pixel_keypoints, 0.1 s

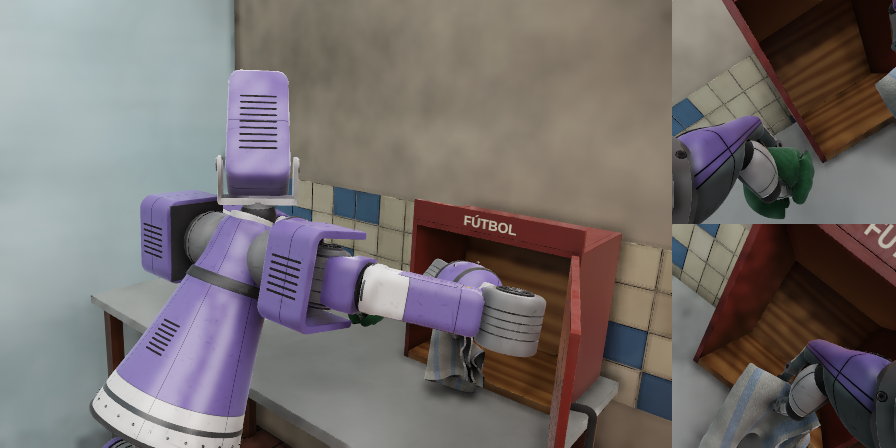R 284 247 1305, 12 90 41, 60 -40 69, 4, tips 15 33 125, 25 51 125, 4 52 126, -10 43 55. L 88 229 1460, 20 91 37, -65 40 -64, 10, tips 10 -25 125, 25 -48 125, 1 -51 127, -10 -43 56. Base. Camera 695, 3 -97 -23

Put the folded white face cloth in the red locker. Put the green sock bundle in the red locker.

R634597484636665490639659486t502524491i496490495m501489494r500500500 L542580473549643481554635477t507471492i496510496m503512493r500500500 B500500500
